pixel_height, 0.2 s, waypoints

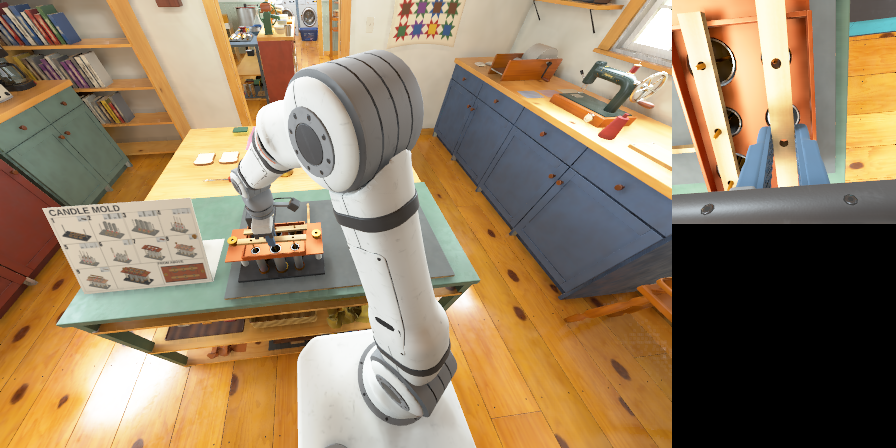R -192 544 413, 0 100 0, 10 0 -99, 17. Base. Head -7 49. Camera 739, 0 75 66, 100 0 0

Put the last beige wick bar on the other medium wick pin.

R272240188500499500491 B500500500 E501500
